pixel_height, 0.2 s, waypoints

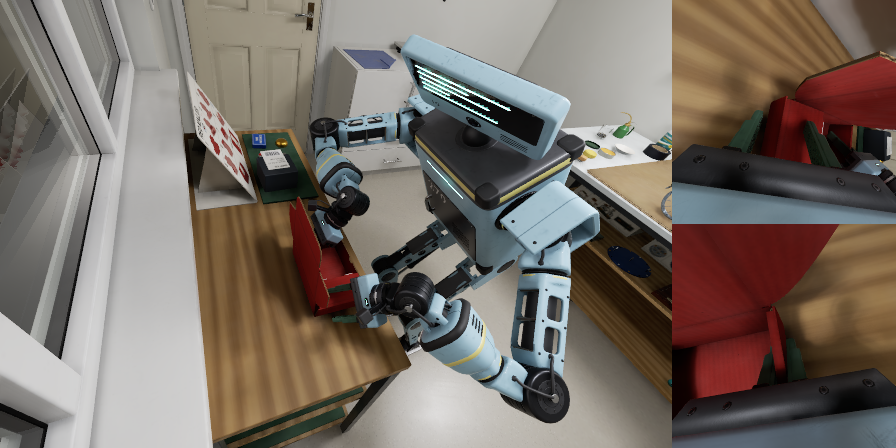R 21 715 594, -55 81 -20, -35 -1 94, 9. L 106 662 381, -67 71 23, -29 -53 80, 58. Base. Camera 734, 11 71 70, 99 -16 0

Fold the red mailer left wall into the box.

R304248009499501504491 L331298072501495509481 B500500501
